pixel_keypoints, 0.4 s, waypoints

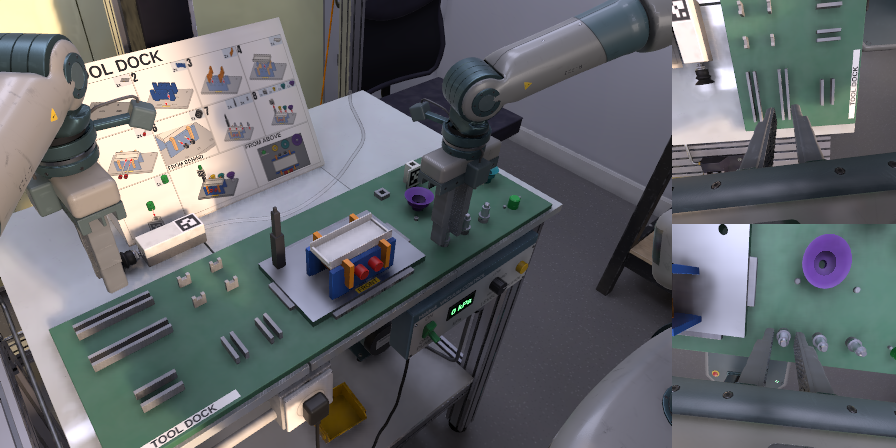R 187 13 890, -1 76 65, 79 -39 47, 29. L -278 60 646, -2 76 65, 66 50 -56, 22. Base. Camera 1485, 2 -76 -65

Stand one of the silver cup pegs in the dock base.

R621423500605513508613506493 L246456500 B500500500
